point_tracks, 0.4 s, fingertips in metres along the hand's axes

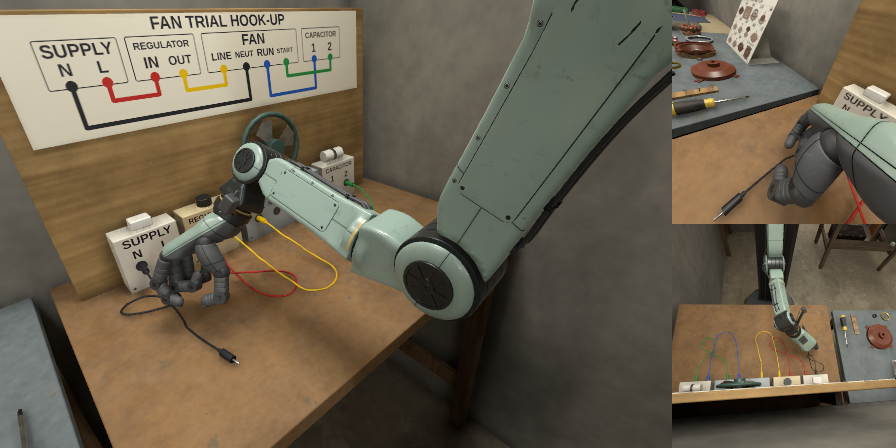R -240 141 614, 4 100 7, -99 3 17, 18, tips 23 30 128, 23 82 130, 8 53 90, -13 48 79. Base. Camera 465, -4 -88 -48
0: (188.1, 235.7, 0.606)
1: (203.4, 306.5, 0.611)
2: (182.7, 306.2, 0.618)
3 thumb: (0.023, 0.030, 0.128)
4 index: (0.023, 0.082, 0.130)
5 middle: (0.008, 0.053, 0.090)
6 ring: (-0.013, 0.048, 0.079)
base: (0.000, 0.000, 0.000)

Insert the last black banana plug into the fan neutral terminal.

0: (187.1, 241.5, 0.596)
1: (211.5, 310.2, 0.609)
2: (187.8, 314.3, 0.604)
4 index: (0.023, 0.083, 0.130)
